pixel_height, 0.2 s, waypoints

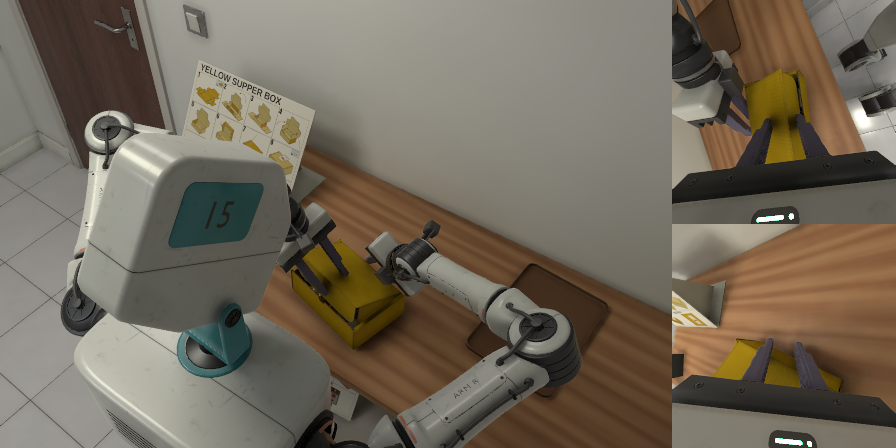R 94 1016 844, -20 79 58, 66 55 -51, 40. L -5 952 762, 42 91 2, -72 34 -61, 45. Base. Camera 1064, 0 72 69, 100 0 0

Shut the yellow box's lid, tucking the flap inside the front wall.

R376268047500500500501 L330281107500500500526 B500500500
